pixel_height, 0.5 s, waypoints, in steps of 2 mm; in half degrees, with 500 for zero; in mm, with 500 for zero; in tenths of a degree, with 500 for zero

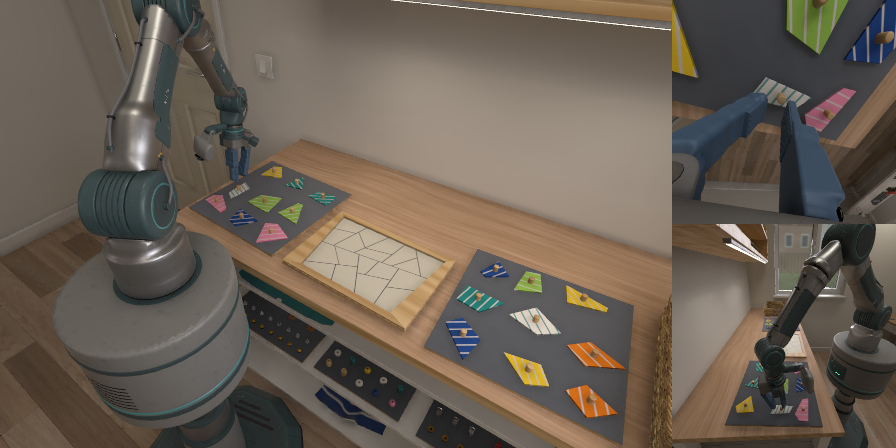R -332 678 1110, -8 99 -13, -53 -15 -84, 22. Base. Camera 1580, 0 62 78, 100 1 0

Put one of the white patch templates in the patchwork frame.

R235185436501499501500
